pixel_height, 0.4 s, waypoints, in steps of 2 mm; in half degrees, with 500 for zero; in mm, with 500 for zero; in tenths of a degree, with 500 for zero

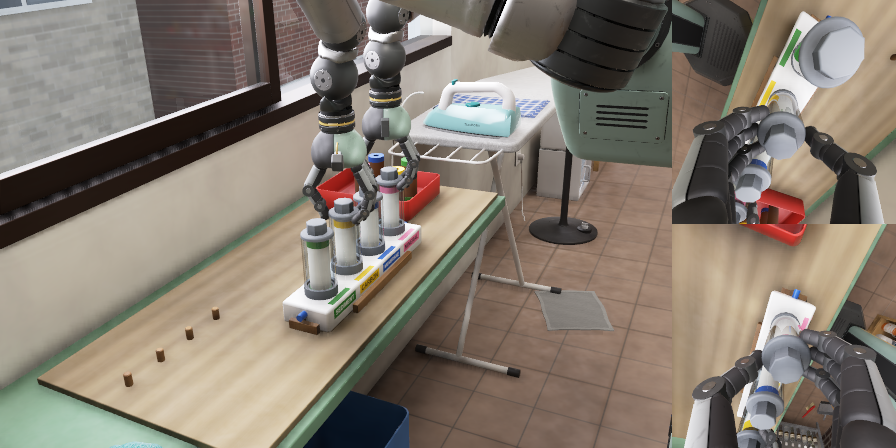R 76 440 1231, 0 100 0, 99 0 -11, 47, tips 0 -30 144, 23 27 146, 0 35 147, -23 25 145. L -14 438 1075, 0 100 0, -100 0 10, 48, tips 0 30 144, 23 -25 146, 0 -35 147, -23 -27 146. Base. Camera 1424, -2 39 92, 100 6 0

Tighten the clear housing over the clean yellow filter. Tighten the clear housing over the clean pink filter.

R388178492500600500486t500535485i500483495m500473493r500486496 L343210493500601500486t500466487i500513497m500527494r500517495 B500500500
